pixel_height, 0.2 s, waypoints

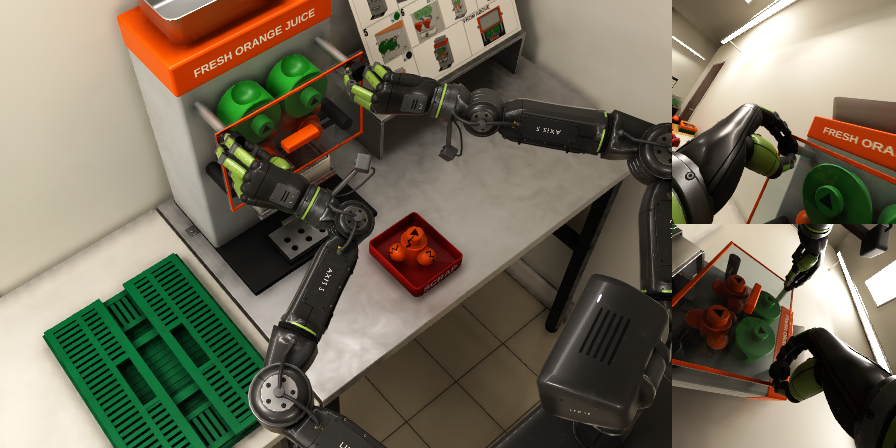R 20 900 996, -63 -1 78, -76 -24 -61, 26, tips 13 26 124, 24 67 125, 6 67 124, -10 41 58, -21 40 52. L -178 900 835, -63 0 77, 60 63 49, 26, tips 15 -27 124, 24 -68 125, 5 -68 125, -10 -41 58, -21 -41 52. Base. Camera 1305, -2 80 60, 100 2 0

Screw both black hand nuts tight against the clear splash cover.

R359073406470499537486t503518495i499492498m500494498r499501498l500500500 L237143405470500536485t501491498i500505499m500504499r500499498l500499499 B500500500
